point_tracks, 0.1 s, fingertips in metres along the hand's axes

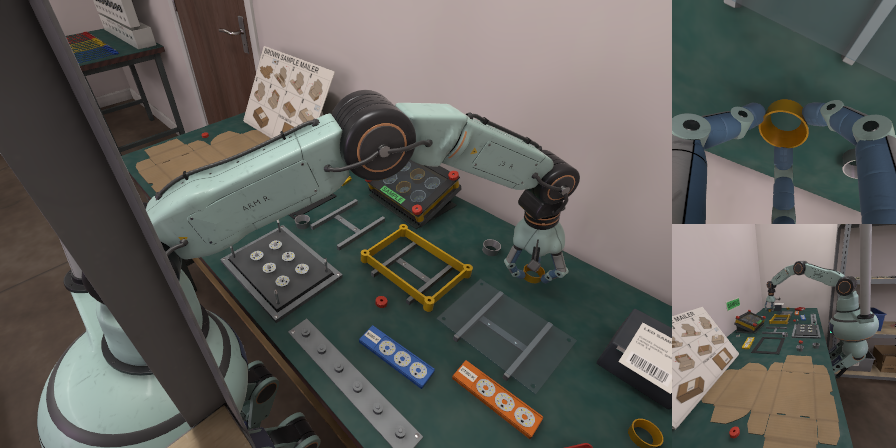R 429 101 827, 24 73 64, -54 -45 71, 36, tips 0 -26 146, 22 13 146, -22 12 146. Base. Camera 694, -4 -76 -65
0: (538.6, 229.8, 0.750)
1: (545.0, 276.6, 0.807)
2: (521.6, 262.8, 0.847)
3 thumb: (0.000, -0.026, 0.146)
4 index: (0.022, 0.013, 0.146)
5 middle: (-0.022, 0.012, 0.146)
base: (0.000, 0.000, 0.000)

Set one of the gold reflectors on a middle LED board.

0: (511.6, 224.4, 0.753)
1: (516.2, 269.8, 0.816)
2: (500.2, 259.6, 0.845)
3 thumb: (0.000, -0.018, 0.143)
4 index: (0.012, 0.007, 0.142)
5 middle: (-0.011, 0.006, 0.141)
